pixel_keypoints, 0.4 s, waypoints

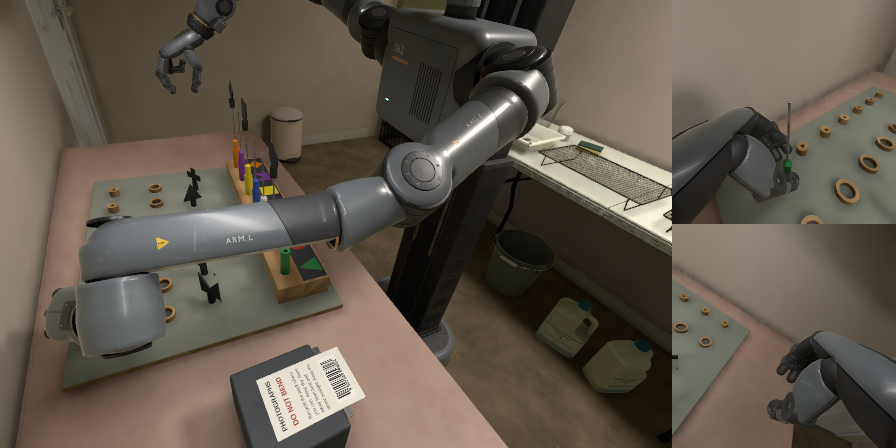R -390 -350 873, -10 79 60, -94 13 -32, 35, tips 16 21 123, 26 73 125, 6 72 125, -13 40 66. L -339 126 518, -12 28 95, 99 3 12, 25, tips 17 -26 123, 25 -68 124, 6 -68 124, -13 -40 67. Base. Camera 1315, 10 -79 -60

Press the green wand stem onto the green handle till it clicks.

R339216500358294499338295501t500500500i500500500m500500500r500500499 L226615500290622499264622501t500496500i500504500m500504500r500500500 B500500500
